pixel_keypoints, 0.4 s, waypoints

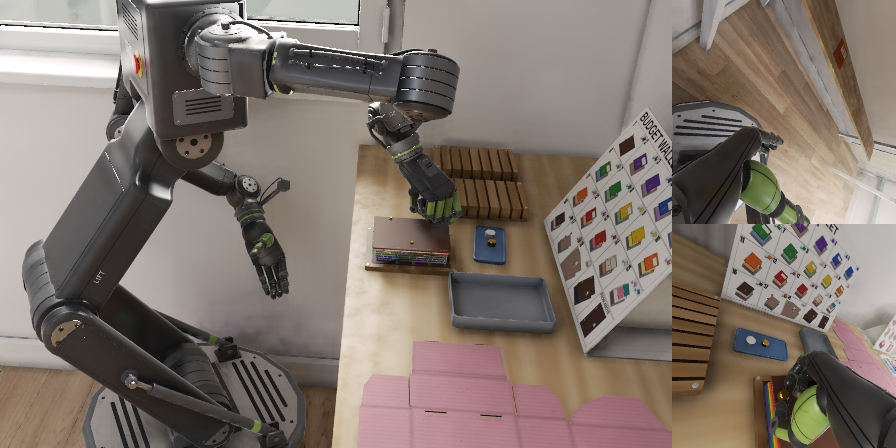R 184 -4 1571, -3 86 52, 79 34 -51, 12, tips 18 28 107, 17 66 108, 6 44 74, -10 40 66, -22 39 60. L -146 106 1794, 1 57 -82, -51 -70 -50, 96, tips 15 12 123, 21 -106 124, 4 -106 125, -13 -107 122, -28 -104 102. Base. Camera 1616, 3 -86 -51

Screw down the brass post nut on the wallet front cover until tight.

R602413500587498493605496508t500500500i501501500m500500500r500500500l500500500 L435522500 B500500500
